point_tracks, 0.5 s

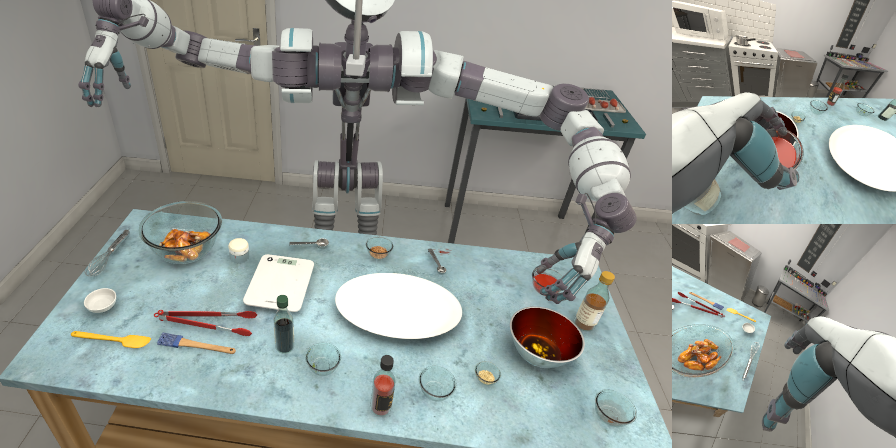R -676 -397 1491, -3 80 60, -32 56 -76, 119, tips 21 -14 152, 30 130 154, 6 130 155. L 555 149 1313, -67 54 52, 11 -61 78, 67, tips 21 -13 153, 30 -99 154, 6 -102 154. Base. Camera 1060, 3 -79 -61
0: (99.9, 50.8, 1.419)
1: (125.1, 82.9, 1.544)
2: (94.3, 99.6, 1.438)
3: (0.021, -0.014, 0.152)
4: (0.030, 0.130, 0.154)
5: (0.006, 0.130, 0.155)
10: (586.5, 256.5, 1.251)
11: (541.0, 268.0, 1.347)
12: (548.1, 291.1, 1.279)
13: (0.021, -0.013, 0.153)
14: (0.030, -0.099, 0.154)
15: (0.006, -0.102, 0.154)
base: (0.000, 0.000, 0.000)

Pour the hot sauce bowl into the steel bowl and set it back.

0: (99.9, 50.7, 1.419)
1: (125.1, 82.9, 1.544)
2: (94.2, 99.5, 1.438)
10: (614.4, 287.8, 1.186)
11: (566.7, 303.0, 1.275)
12: (576.4, 324.8, 1.218)
13: (0.022, -0.031, 0.151)
14: (0.029, -0.088, 0.153)
15: (0.006, -0.095, 0.153)
